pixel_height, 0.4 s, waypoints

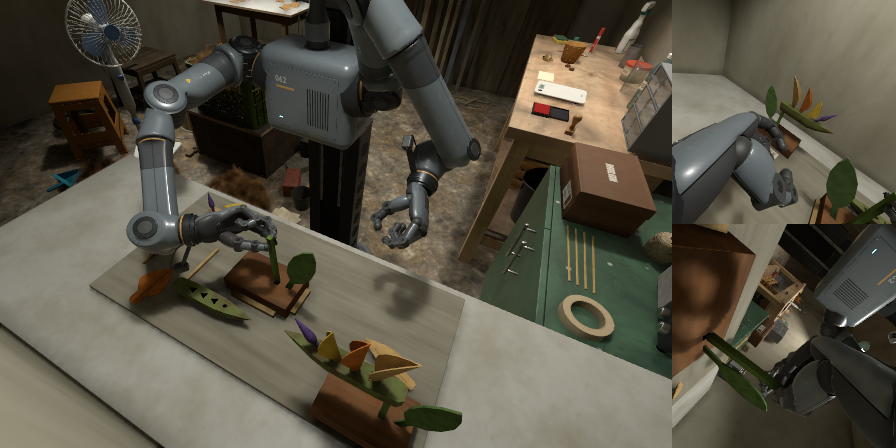R -119 508 447, 89 2 -46, 46 2 89, 6, tips 17 36 123, 25 58 124, 6 58 124, -14 43 56. L 107 488 452, -80 52 -31, -38 -2 93, 14, tips 17 -25 108, 26 -67 109, 6 -44 75, -13 -40 66. Base. Camera 691, 3 71 70, 100 -4 0

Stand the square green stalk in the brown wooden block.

R267243179498499501494t503516494i499491497m500493497r500500500 L378236202500500500501t500500500i500500500m500500500r500500500 B500500500
